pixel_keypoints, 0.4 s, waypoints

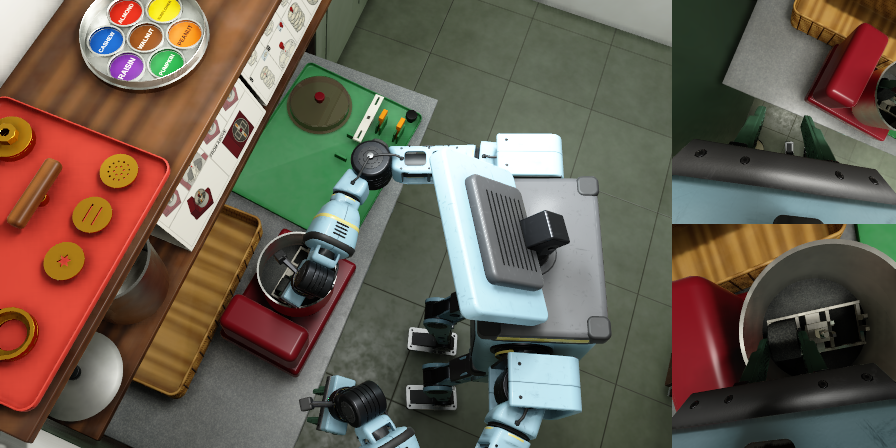R -121 162 1677, -35 17 92, 48 -81 34, 40. L -43 399 1432, -45 26 85, 20 -90 38, 50. Base. Camera 1797, 3 -38 -93

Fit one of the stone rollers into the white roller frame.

R466590513450601516455591508 L504768500 B500500500
